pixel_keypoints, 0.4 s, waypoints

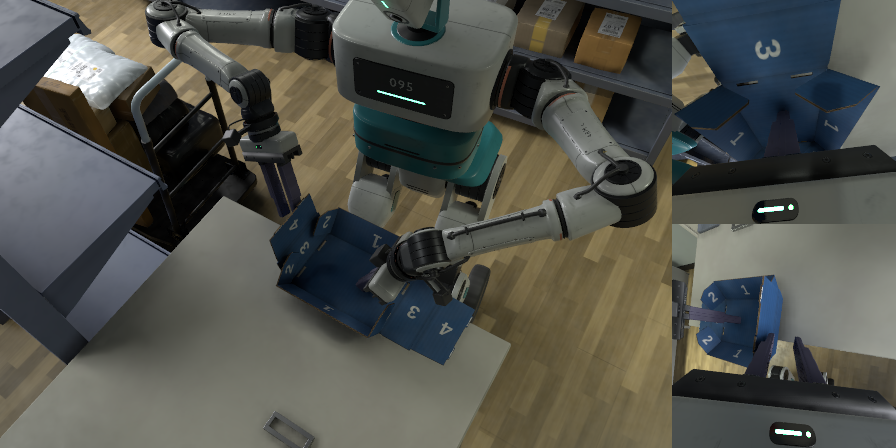R -93 -27 1198, 26 88 40, -70 -11 70, 36. L 57 120 1163, -36 30 88, -54 70 -46, 0. Base. Camera 1879, -8 -58 -81

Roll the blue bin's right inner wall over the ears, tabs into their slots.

R438398492462484492442477494 L554570505525597504532583506 B499500500
